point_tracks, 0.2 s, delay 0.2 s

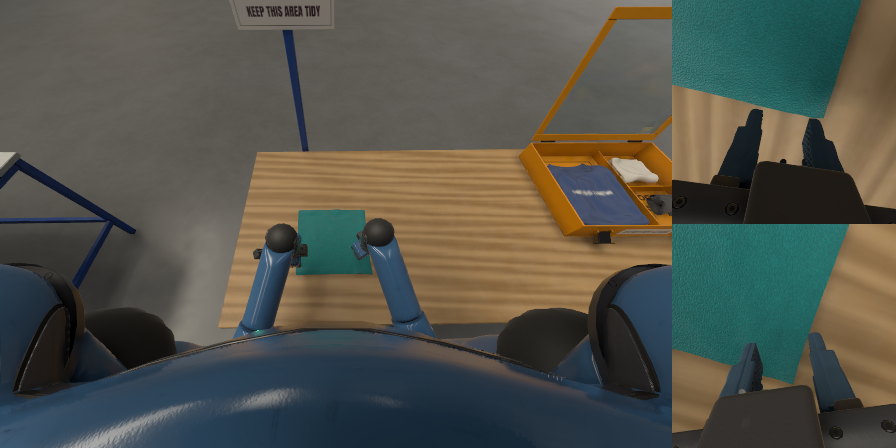R 96 94 770, -4 32 95, 86 -47 19, 44. L -131 112 755, 0 34 94, 2 94 -34, 38. Base. Head 0 60. Camera 788, 0 -50 -87
0: (369.4, 241.9, 0.656)
1: (355.0, 254.8, 0.763)
2: (370.6, 245.7, 0.776)
10: (289.3, 247.8, 0.643)
11: (295.7, 265.0, 0.745)
12: (296.4, 247.8, 0.765)
base: (0.000, 0.000, 0.000)
head: (0.001, 1.048)

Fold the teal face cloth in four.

0: (368.4, 227.8, 0.678)
1: (356.5, 245.8, 0.780)
2: (368.2, 234.3, 0.798)
10: (290.8, 231.3, 0.669)
11: (296.7, 251.1, 0.769)
12: (297.4, 234.9, 0.791)
head: (0.003, 1.046)
